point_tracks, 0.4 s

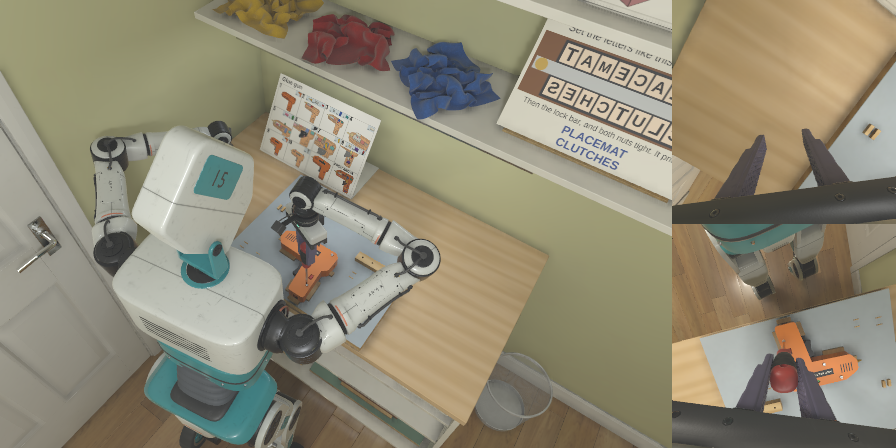R -81 84 1345, -4 61 79, -54 -68 49, 32. L -350 -105 1637, -4 61 80, 99 -8 11, 55. Base. Camera 1342, 4 -61 -79
0: (305.2, 227.5, 1.249)
1: (310.5, 260.7, 1.332)
2: (300.7, 247.0, 1.358)
10: (224.9, 166.4, 1.541)
11: (241.1, 190.6, 1.641)
12: (218.4, 192.2, 1.633)
base: (0.000, 0.000, 0.000)

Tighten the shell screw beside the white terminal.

0: (305.2, 228.5, 1.252)
1: (312.9, 256.4, 1.345)
2: (298.3, 252.7, 1.350)
10: (224.9, 166.3, 1.541)
11: (241.1, 190.6, 1.641)
12: (218.4, 192.2, 1.632)
